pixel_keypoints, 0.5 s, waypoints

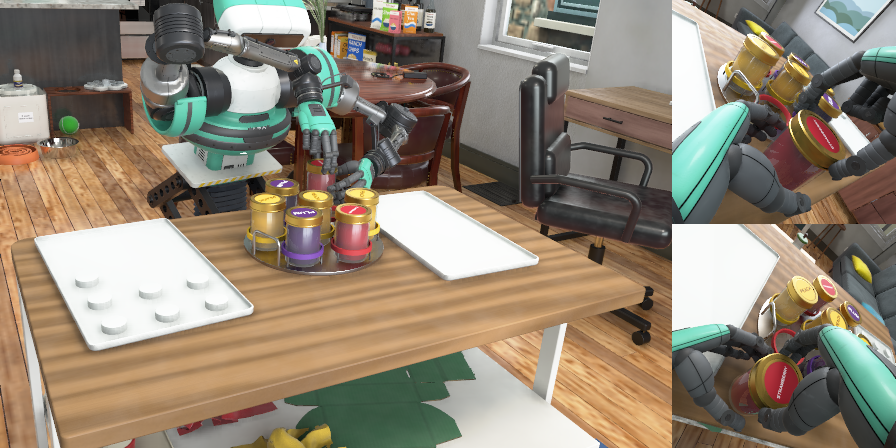R -32 -139 1596, -6 93 36, 37 35 -86, 64, tips 18 8 124, 23 87 126, 5 87 125, -10 43 56, -22 42 51. L -22 -92 1620, -93 31 -22, -32 -36 87, 82, tips 15 2 124, 22 -95 125, 4 -95 125, -12 -96 122, -28 -96 106. Base. Camera 580, 6 -93 -37

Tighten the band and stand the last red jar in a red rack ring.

R494288459486364457497377463t498524497i499488499m501488499r500500500l501499501 L564395491510408489523426492t500500500i500500500m500500500r500500500l500499500 B500500500
